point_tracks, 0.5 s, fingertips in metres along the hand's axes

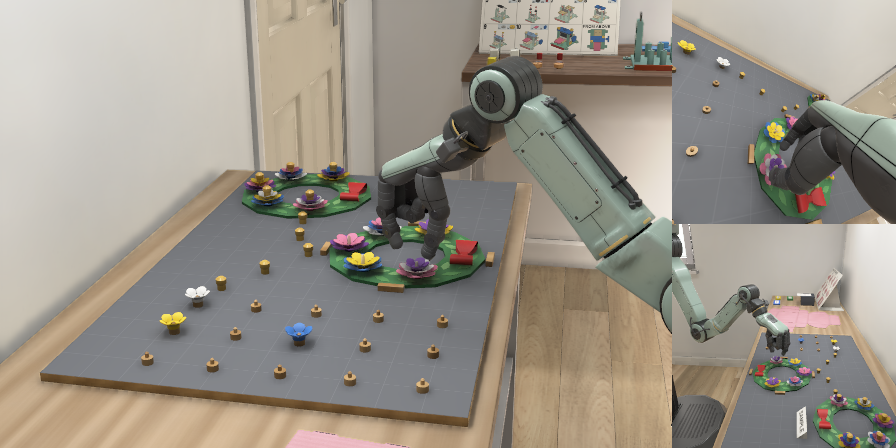R 103 24 1288, 0 93 38, -73 -26 63, 21, tips 19 26 148, 20 80 151, 8 53 88, -13 48 79. Camera 550, -3 -94 -35
0: (412.4, 156.9, 1.243)
1: (421.6, 244.2, 1.275)
2: (398.2, 236.3, 1.301)
3 thumb: (0.019, 0.026, 0.148)
4 index: (0.020, 0.080, 0.151)
5 middle: (0.008, 0.053, 0.088)
6 ring: (-0.013, 0.048, 0.079)

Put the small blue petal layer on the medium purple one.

0: (363.7, 167.7, 1.168)
1: (379.6, 260.4, 1.200)
2: (346.5, 252.1, 1.225)
3 thumb: (0.019, 0.023, 0.148)
4 index: (0.020, 0.090, 0.150)
5 middle: (0.008, 0.053, 0.089)
